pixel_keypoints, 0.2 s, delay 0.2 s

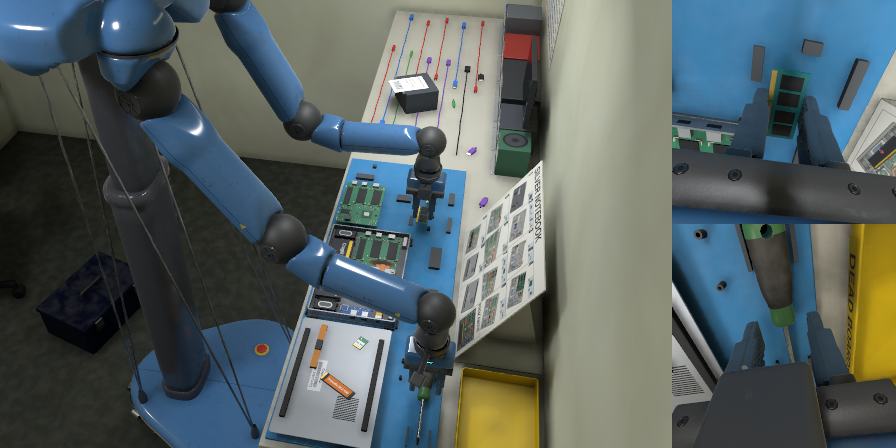R 184 328 1420, 1 74 67, 98 13 -16, 42. L 228 -30 1815, 1 74 67, 98 13 -16, 29. Base. Camera 1259, -1 -74 -67

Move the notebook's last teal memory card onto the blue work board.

R593683500573734500603741500 L609402530613457529597454529 B500500500
